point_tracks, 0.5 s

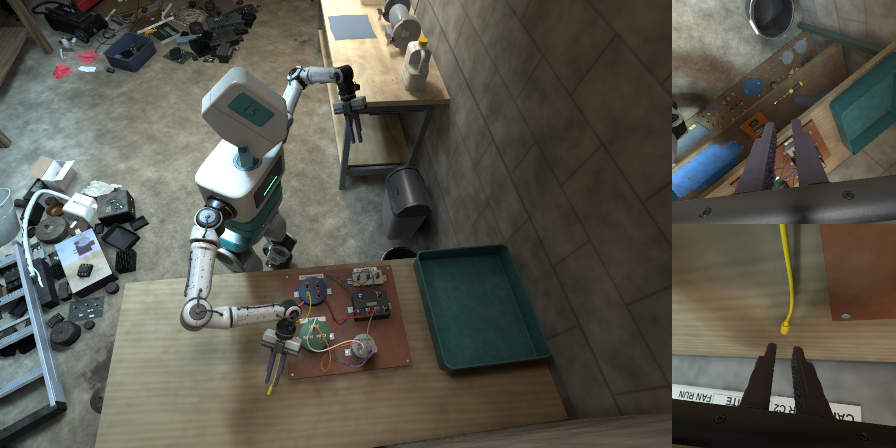R -222 542 1241, -26 96 9, 96 27 -10, 20. L 86 -350 1492, 22 87 45, 91 -2 -41, 20. Base. Camera 1411, 6 -51 -86
0: (279.6, 347.3, 1.229)
1: (265.6, 377.6, 1.243)
2: (276.5, 381.3, 1.239)
10: (350.0, 109.8, 1.438)
11: (360.3, 138.3, 1.483)
12: (351.3, 139.4, 1.500)
base: (0.000, 0.000, 0.000)

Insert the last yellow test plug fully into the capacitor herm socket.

0: (278.0, 354.8, 1.249)
1: (263.4, 384.3, 1.263)
2: (275.7, 388.4, 1.258)
10: (350.0, 109.8, 1.437)
11: (360.3, 138.3, 1.483)
12: (351.3, 139.4, 1.500)
